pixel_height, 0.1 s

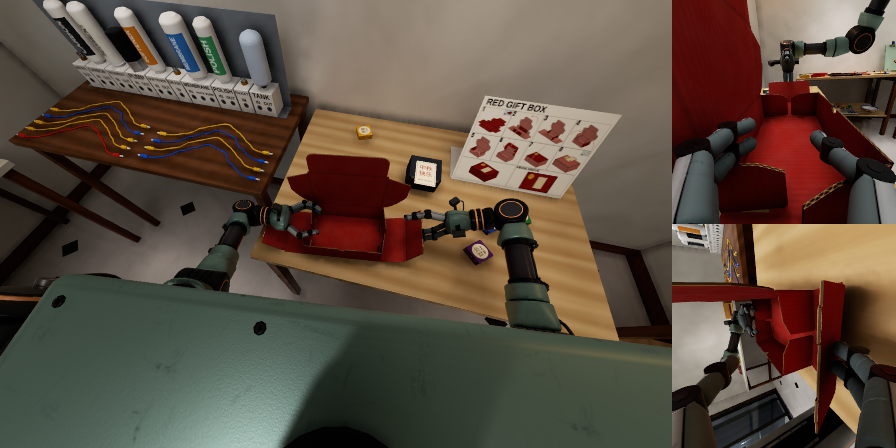R 238 609 312, -87 48 12, 47 88 -6, 101, tips 0 -59 145, 12 59 146, -12 59 146. L -67 653 355, 99 7 -8, -9 11 -99, 59, tips 0 37 145, 12 -39 146, -12 -38 146. Base. Camera 739, 0 88 47, 100 0 0

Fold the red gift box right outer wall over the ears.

R408221151501500504499t500500500i500498501m500499500 L315223071494500499503t500503500i500500500m500499500 B500500500
